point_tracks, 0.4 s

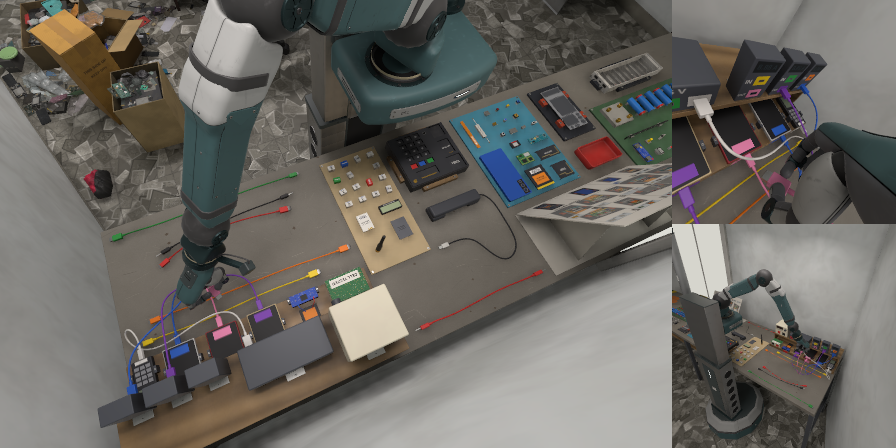R -266 145 749, 9 28 96, -71 69 -13, 4, tips 20 32 107, 18 58 109, 7 45 63. Base. Camera 1690, 3 -38 -93
0: (184.7, 283.6, 0.634)
1: (216.9, 285.6, 0.751)
2: (208.4, 293.6, 0.747)
3: (0.020, 0.032, 0.107)
4: (0.018, 0.058, 0.109)
5: (0.007, 0.045, 0.063)
base: (0.000, 0.000, 0.000)

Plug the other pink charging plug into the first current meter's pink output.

0: (179.3, 289.8, 0.631)
1: (210.4, 305.5, 0.737)
2: (201.8, 310.7, 0.733)
3: (0.020, 0.043, 0.101)
4: (0.021, 0.046, 0.102)
5: (0.007, 0.045, 0.062)
